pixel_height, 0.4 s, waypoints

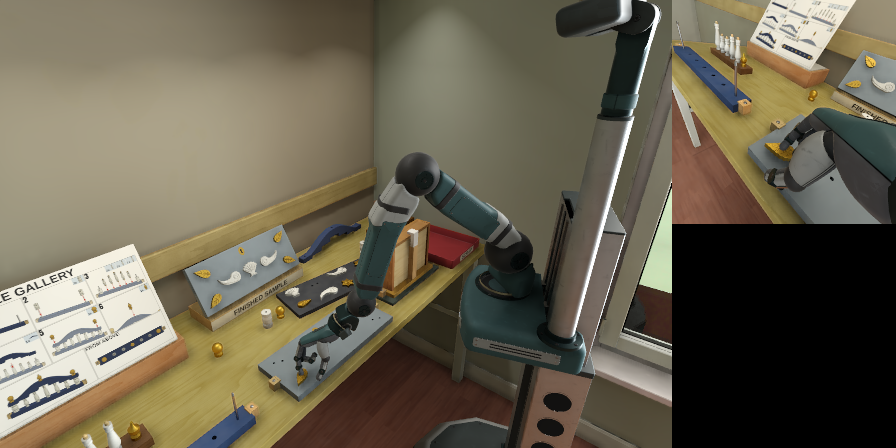R -100 785 770, -15 91 -39, -94 0 35, 21, tips 15 21 124, 15 71 125, 7 43 72. Base. Camera 833, -2 42 91, 100 4 0

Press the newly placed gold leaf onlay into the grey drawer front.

R309377030500500500501t500500500i500500500m500500502
